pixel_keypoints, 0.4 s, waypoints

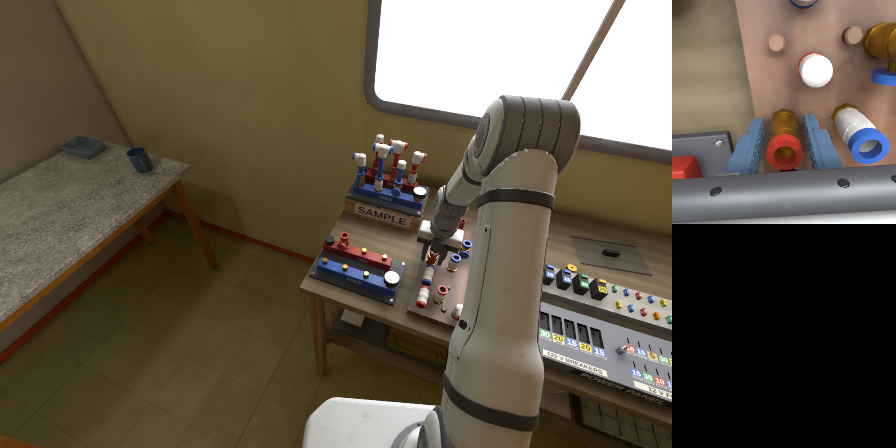R 283 101 907, 0 70 71, 92 27 -27, 37. Base. Camera 743, 0 -70 -72

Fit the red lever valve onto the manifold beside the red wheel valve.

R604506497592546491598550502 B500500500
